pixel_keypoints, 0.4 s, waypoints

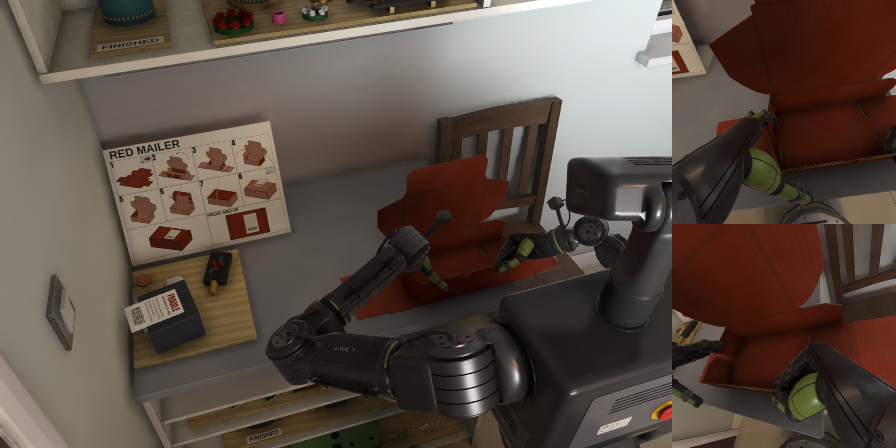R 381 100 1310, -75 66 1, -24 -29 93, 0, tips 16 30 123, 21 41 122, 4 48 126, -12 54 120, -27 65 109. L 207 126 1268, 53 65 55, 45 33 -83, 96, tips 24 5 125, 24 -130 107, 3 -133 108, -13 -131 105, -30 -124 85. Base. Camera 1794, -3 -75 -66

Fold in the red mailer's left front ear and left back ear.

R693512508660565504655561505t506530487i498489494m501485491r500499500 L565532501604596500574566501t500500500i499497498m501503502r500500500l500499499 B500500500
